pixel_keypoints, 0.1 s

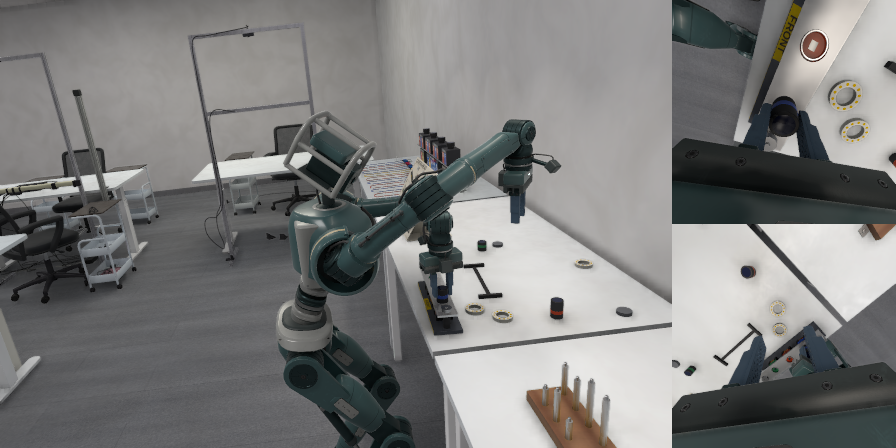R 462 -23 1223, 11 94 33, -52 34 -79, 49. L 302 192 1374, 11 94 32, 98 -16 13, 32. Base. Camera 747, -11 -94 -32

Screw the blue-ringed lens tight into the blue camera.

R680416500 L603541500612596500597601500 B500500500
